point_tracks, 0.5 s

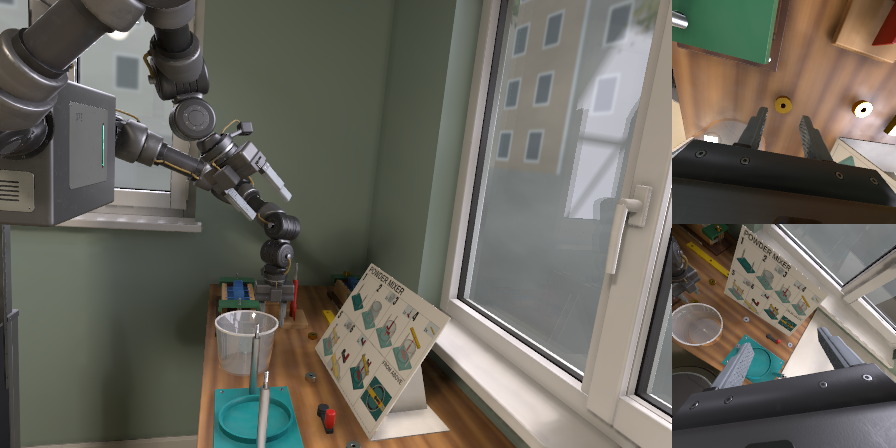R -137 -38 873, 58 71 40, 78 -34 -52, 90. L -189 289 1299, -10 98 16, 96 5 27, 45. Base. Camera 580, 10 -98 -16
0: (224.6, 157.1, 0.825)
1: (247.0, 213.4, 0.902)
2: (285.8, 193.1, 0.845)
10: (273.8, 281.8, 1.280)
11: (281.8, 320.9, 1.308)
12: (259.6, 321.0, 1.291)
base: (0.000, 0.000, 0.000)

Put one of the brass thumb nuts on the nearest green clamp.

0: (224.4, 157.0, 0.825)
1: (246.9, 213.3, 0.902)
2: (285.6, 193.0, 0.845)
10: (273.2, 284.2, 1.281)
11: (281.4, 323.2, 1.309)
12: (259.2, 323.5, 1.292)
